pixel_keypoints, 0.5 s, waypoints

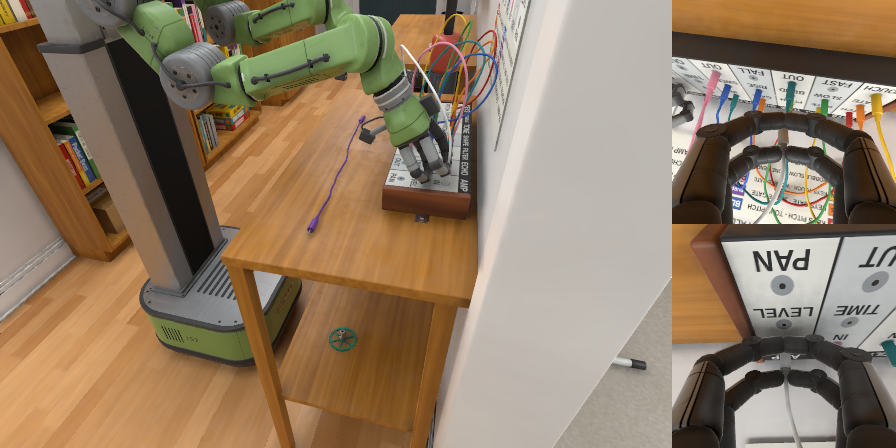R 184 -89 684, 57 73 38, 28 -61 75, 0, tips 19 -4 131, 18 5 131, -18 10 130, -18 -8 130. L 147 -298 855, 71 69 11, 32 -46 83, 0, tips 18 5 131, 18 -4 132, -18 -9 130, -18 9 131. Base. Camera 1183, -4 -79 -61

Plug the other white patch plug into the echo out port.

R569341501601433493603417510t500489500i500511499m500506500r500490500 L527238500t500481484i500529474m500526479r500473478 B500500500
